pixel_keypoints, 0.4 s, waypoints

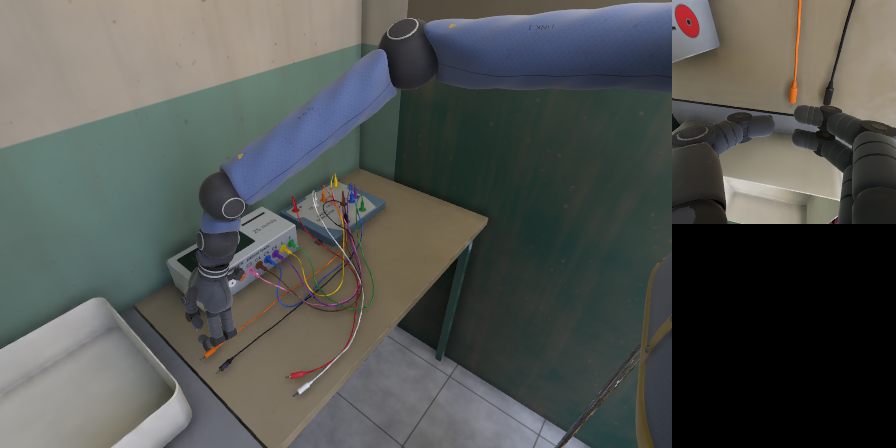R -302 247 850, -28 83 48, 73 51 -46, 19, tips 0 -22 158, 15 20 160, -15 20 160. Base. Camera 778, -2 -80 -60

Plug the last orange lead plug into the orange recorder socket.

R373634553375680558384694555t500500500i500500500m500500500 B500500499
